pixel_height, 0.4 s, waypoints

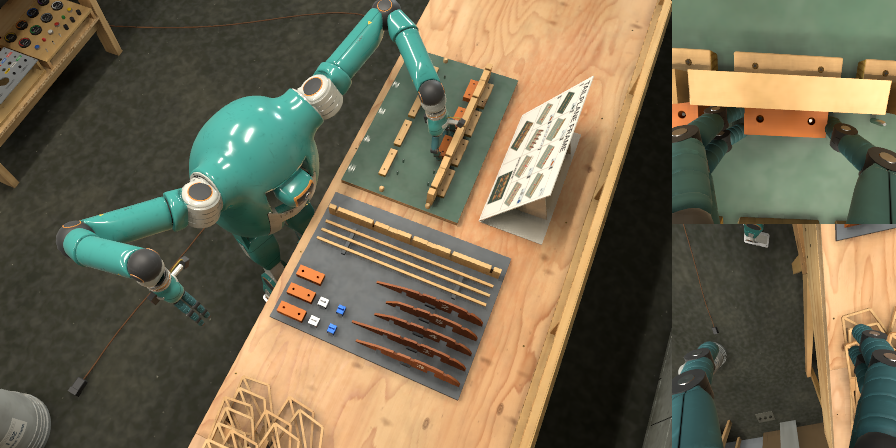R -470 1445 528, 5 100 -1, 84 -5 -55, 126, tips 0 -75 146, 12 74 147, -12 74 147. L 243 1642 1105, 23 97 -10, -42 1 -91, 73, tips 0 47 145, 12 -43 147, -12 -43 146. Base. Camera 1681, -5 89 45, 100 6 0

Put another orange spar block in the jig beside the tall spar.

R179302236 L443143047500500500507t500504500i500496500m500496500 B500500500
